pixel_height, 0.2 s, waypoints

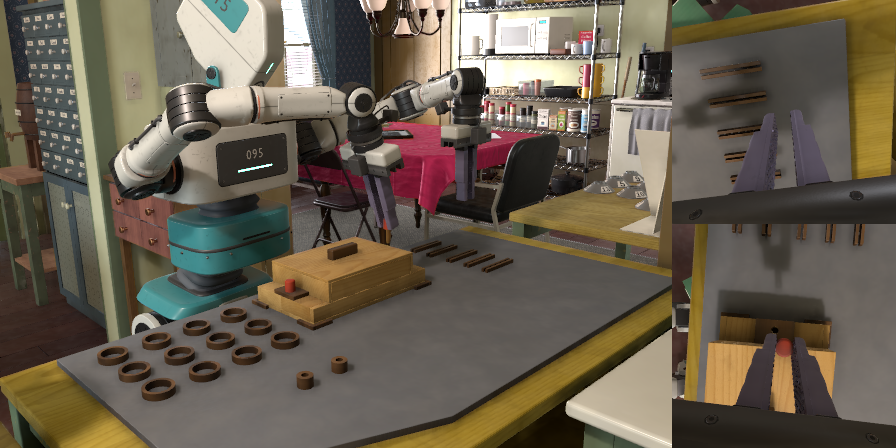R 92 356 1319, 23 96 18, 62 0 -78, 18. L 292 357 1539, 0 100 0, 74 0 67, 16. Base. Camera 494, -1 26 96, 100 3 0

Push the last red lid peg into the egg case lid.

R389228115500494499482 L465193138 B500500500
